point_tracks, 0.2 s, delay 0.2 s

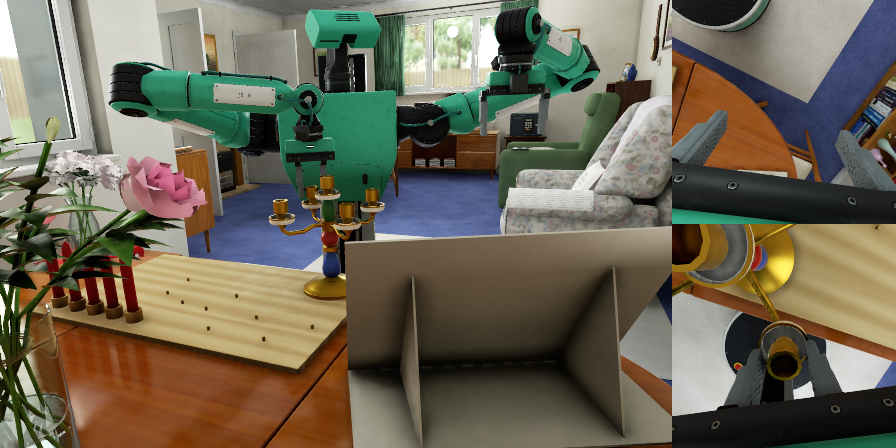R -56 -77 1103, 5 97 26, -99 7 -8, 40. L 384 -206 1024, 4 96 26, 99 -2 -11, 110. Base. Camera 427, -5 -96 -26
0: (308.2, 138.6, 1.072)
1: (324.2, 189.6, 1.105)
2: (298.4, 191.2, 1.101)
10: (514.3, 70.6, 0.992)
11: (542.3, 127.2, 1.017)
12: (480.5, 129.4, 1.031)
base: (0.000, 0.000, 0.000)

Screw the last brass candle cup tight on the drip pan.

0: (308.0, 138.9, 1.074)
1: (318.6, 189.7, 1.111)
2: (303.6, 191.5, 1.097)
10: (514.2, 70.6, 0.992)
11: (542.2, 127.3, 1.017)
12: (480.4, 129.5, 1.031)
